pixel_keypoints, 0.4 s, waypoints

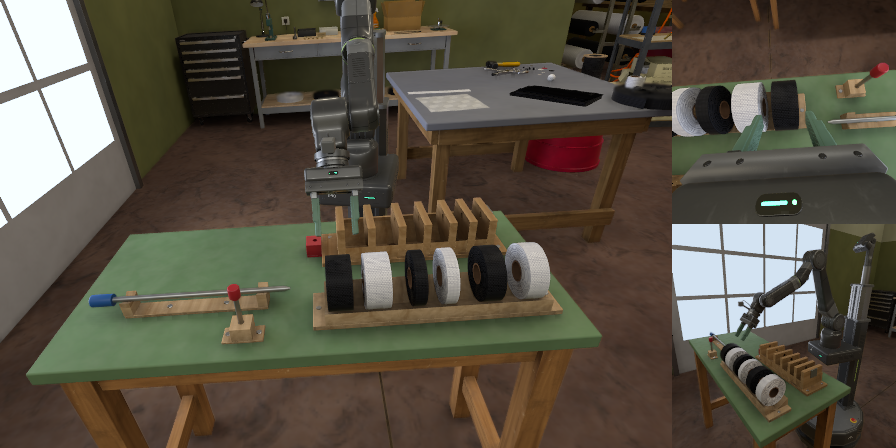R 2 11 786, 6 99 -9, -100 6 -2, 61. Base. Camera 580, -5 -86 -51

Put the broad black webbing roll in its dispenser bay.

R495429485519518481477522482 B500500500
